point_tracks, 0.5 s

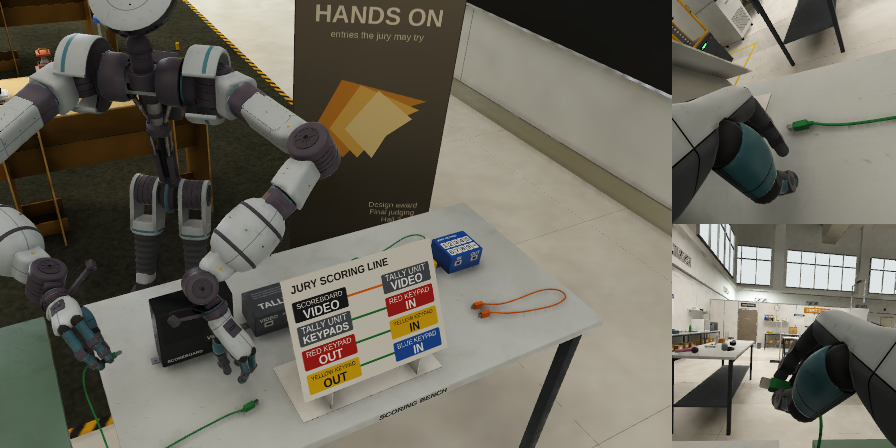R -494 283 1300, 64 77 5, 12 -4 -99, 8, tips 21 43 153, 30 72 155, 6 71 154. L -256 376 1538, -9 80 59, -87 -35 34, 11, tips 21 -36 153, 23 -80 155, 8 -54 93. Base. Camera 1268, 6 -81 -58
0: (66.4, 312.7, 1.294)
1: (105.4, 354.1, 1.314)
2: (102.0, 356.5, 1.286)
3: (0.021, 0.043, 0.153)
4: (0.030, 0.072, 0.155)
5: (0.006, 0.071, 0.154)
10: (233.2, 339.1, 1.467)
11: (228.7, 369.1, 1.544)
12: (238.8, 374.4, 1.533)
13: (0.021, -0.036, 0.153)
14: (0.023, -0.080, 0.155)
15: (0.008, -0.054, 0.093)
base: (0.000, 0.000, 0.000)

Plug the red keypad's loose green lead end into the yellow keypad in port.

0: (66.7, 313.4, 1.296)
1: (105.1, 355.1, 1.312)
2: (102.8, 356.8, 1.292)
3: (0.024, 0.066, 0.145)
4: (0.029, 0.055, 0.149)
5: (0.006, 0.065, 0.151)
10: (263.4, 340.1, 1.482)
11: (248.5, 376.0, 1.533)
12: (256.9, 383.1, 1.517)
